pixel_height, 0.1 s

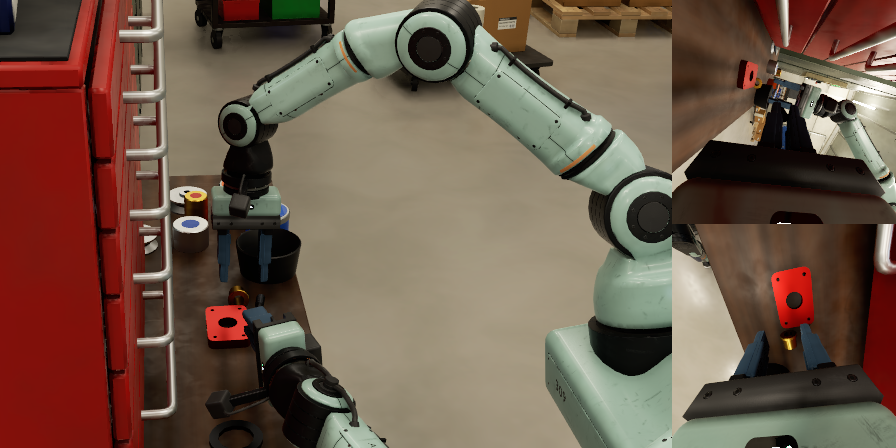R -101 718 1224, -2 99 -12, -99 -4 -16, 46. L -69 684 1037, -37 9 93, -10 -99 6, 11. Camera 794, 2 46 89, 100 -5 0

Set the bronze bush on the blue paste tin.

R239268070518498500500 L255322110500500500489
